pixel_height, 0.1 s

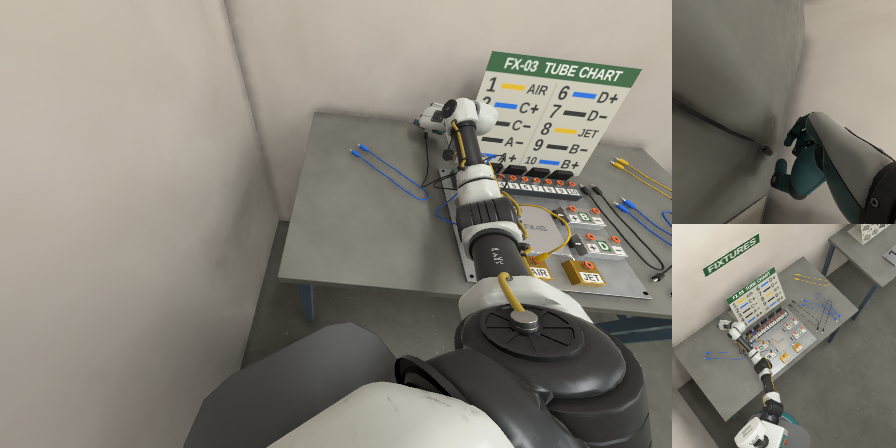R 363 454 714, 36 67 65, -88 0 48, 11, tips 18 28 106, 18 65 108, 6 43 74, -10 41 66, -21 39 59. Base. Head -27 48. Camera 487, 6 84 55, 100 -7 0

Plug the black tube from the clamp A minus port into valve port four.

R426132017501499500500t500500500i500500500m500500500l500500500 B500500500
